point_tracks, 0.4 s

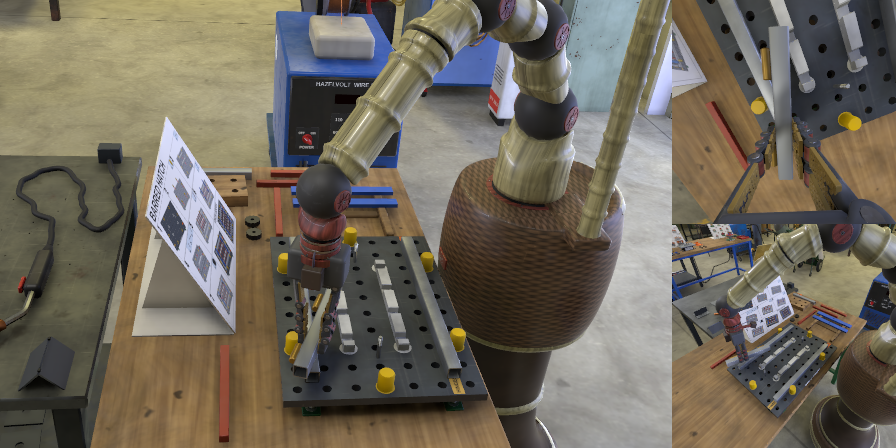R -37 186 1249, -7 85 53, 97 19 -17, 24. Base. Camera 933, 7 -85 -52
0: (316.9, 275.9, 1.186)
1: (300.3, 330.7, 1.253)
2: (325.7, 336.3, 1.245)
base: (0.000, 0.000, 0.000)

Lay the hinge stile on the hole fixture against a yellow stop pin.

0: (332.5, 276.9, 1.185)
1: (321.9, 334.1, 1.249)
2: (333.8, 334.3, 1.250)
